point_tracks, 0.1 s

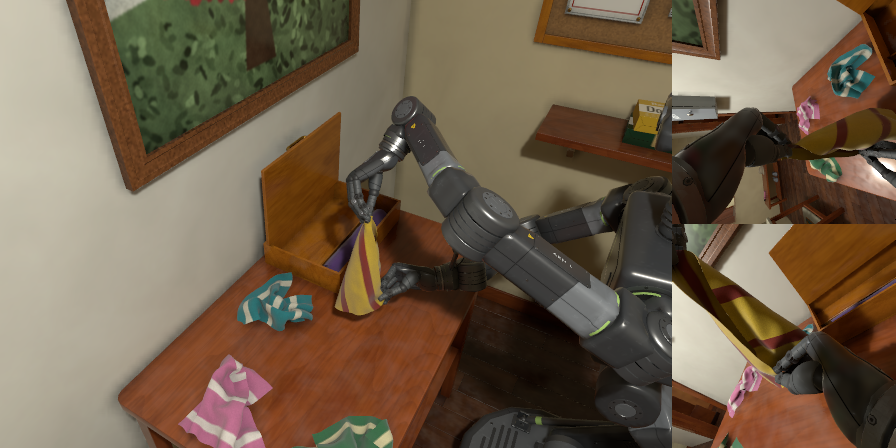R 105 165 1147, -75 55 -36, -64 -48 60, 0, tips 15 42 125, 24 49 125, 3 48 126, -12 47 121, -28 49 109. L 66 -16 1031, 5 100 4, 100 -5 -4, 0, tips 15 -46 125, 20 -56 127, 3 -47 126, -12 -47 122, -28 -49 109. Camera 982, 0 -78 -62
0: (415.6, 263.9, 1.191)
1: (383.0, 296.1, 1.141)
2: (377.0, 291.2, 1.153)
3: (0.015, 0.042, 0.125)
4: (0.024, 0.049, 0.125)
5: (0.003, 0.048, 0.126)
6: (-0.012, 0.047, 0.121)
7: (-0.028, 0.049, 0.109)
10: (363.3, 158.0, 1.027)
11: (370.9, 215.0, 1.031)
12: (361.4, 215.5, 1.032)
13: (0.015, -0.046, 0.125)
14: (0.020, -0.056, 0.127)
15: (0.003, -0.047, 0.126)
16: (-0.012, -0.047, 0.122)
17: (-0.028, -0.049, 0.109)

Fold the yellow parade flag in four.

0: (415.1, 263.9, 1.192)
1: (382.5, 296.0, 1.142)
2: (376.5, 291.2, 1.154)
3: (0.017, 0.065, 0.115)
4: (0.020, 0.036, 0.120)
5: (0.005, 0.041, 0.123)
10: (363.4, 157.9, 1.027)
11: (371.0, 214.9, 1.031)
12: (361.5, 215.4, 1.032)
13: (0.017, -0.070, 0.115)
14: (0.019, -0.039, 0.120)
15: (0.004, -0.041, 0.122)
